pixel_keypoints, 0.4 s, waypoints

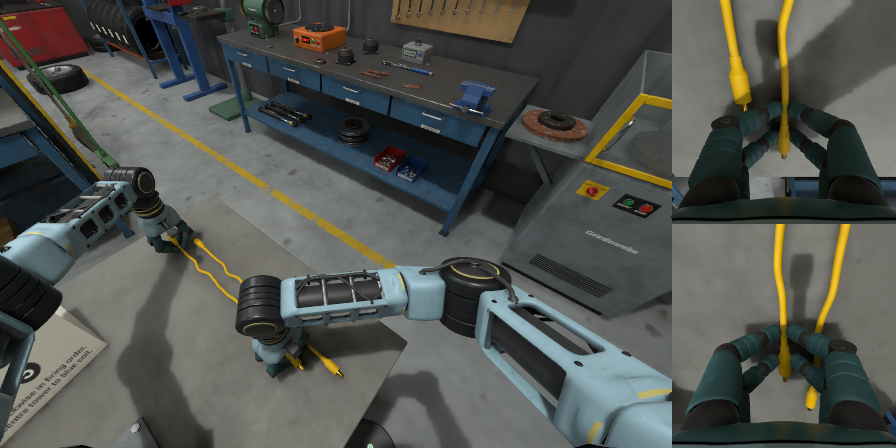R -106 264 535, 0 66 75, 63 -58 51, 4, tips 18 -10 130, 19 10 129, -19 13 130, -19 -12 130. L -441 55 718, -1 65 76, -65 57 -50, 3, tips 18 11 129, 19 -9 129, -19 -12 130, -19 13 130. Base. Head 0 49. Camera 590, 0 -66 -75

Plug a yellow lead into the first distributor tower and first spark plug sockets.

R435649463443688472449677467t500520489i500470481m500469482r500531481 L313474474335523480341518474t500480489i500530480m500533479r500466479 B500500500
